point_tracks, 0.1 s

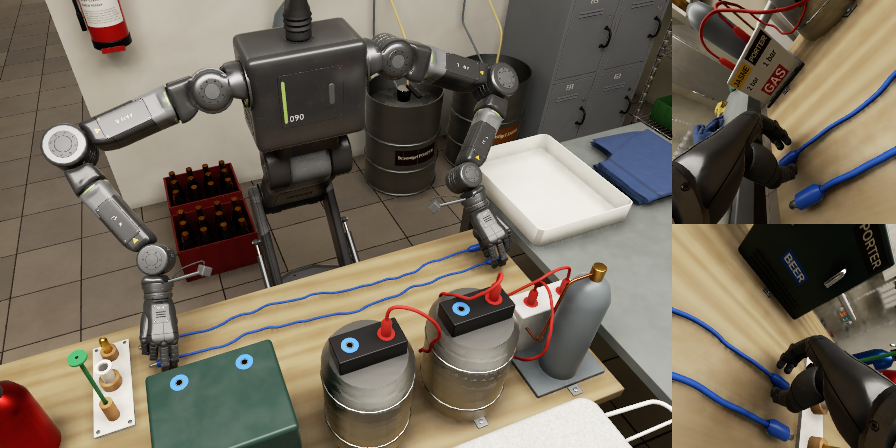R -374 296 1159, -17 83 53, 32 55 -77, 29, tips 15 25 124, 24 69 125, 6 69 126, -10 40 66, -21 39 59. L 403 88 1351, 30 74 60, -33 -51 80, 29, tips 15 -24 125, 23 -69 126, 6 -69 126, -10 -40 66, -21 -39 60. Base. Camera 1002, -3 -75 -67
0: (166.6, 316.4, 1.095)
1: (166.0, 348.0, 1.177)
2: (167.6, 364.5, 1.140)
3: (0.015, 0.025, 0.124)
4: (0.024, 0.069, 0.125)
5: (0.006, 0.069, 0.126)
6: (-0.010, 0.040, 0.066)
7: (-0.021, 0.039, 0.059)
10: (484.3, 222.5, 1.279)
11: (485.2, 251.6, 1.370)
12: (496.0, 262.2, 1.331)
13: (0.015, -0.024, 0.125)
14: (0.023, -0.069, 0.126)
15: (0.006, -0.069, 0.126)
16: (-0.010, -0.040, 0.066)
17: (-0.021, -0.039, 0.060)
base: (0.000, 0.000, 0.000)

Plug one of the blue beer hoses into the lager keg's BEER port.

0: (167.6, 318.7, 1.101)
1: (166.8, 349.9, 1.183)
2: (168.3, 366.4, 1.146)
3: (0.016, 0.025, 0.124)
4: (0.023, 0.070, 0.125)
5: (0.006, 0.069, 0.125)
10: (483.6, 224.7, 1.285)
11: (484.5, 253.7, 1.376)
12: (495.2, 264.3, 1.337)
16: (-0.010, -0.040, 0.065)
base: (0.000, 0.000, 0.001)
